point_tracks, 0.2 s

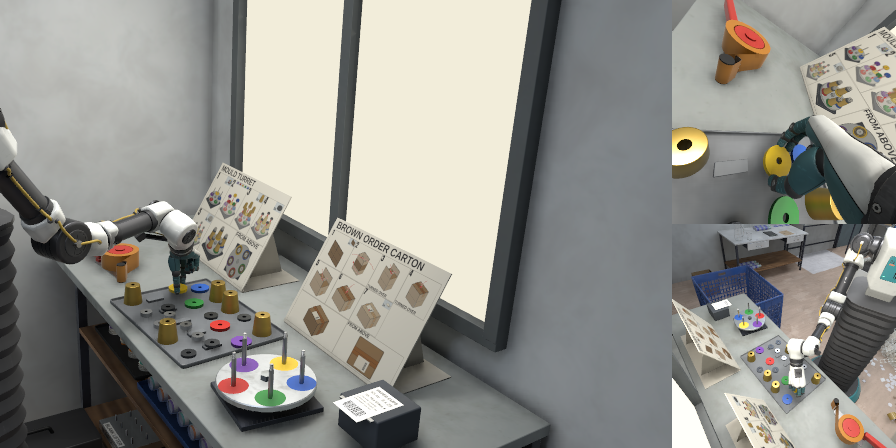R -428 164 1943, -7 95 31, -10 -32 94, 43, tips 15 15 125, 24 72 126, 6 74 125, -10 41 61, -21 40 56. Base. Camera 827, 7 -95 -31
0: (177.2, 241.8, 1.905)
1: (176.0, 288.0, 1.913)
2: (178.6, 278.9, 1.972)
3: (0.015, 0.015, 0.125)
4: (0.024, 0.072, 0.126)
5: (0.006, 0.074, 0.125)
6: (-0.010, 0.041, 0.061)
7: (-0.021, 0.040, 0.056)
base: (0.000, 0.000, 0.000)

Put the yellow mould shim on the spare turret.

0: (178.1, 230.0, 1.892)
1: (176.8, 275.5, 1.906)
2: (179.4, 268.7, 1.952)
3: (0.015, 0.021, 0.125)
4: (0.023, 0.069, 0.125)
5: (0.006, 0.072, 0.125)
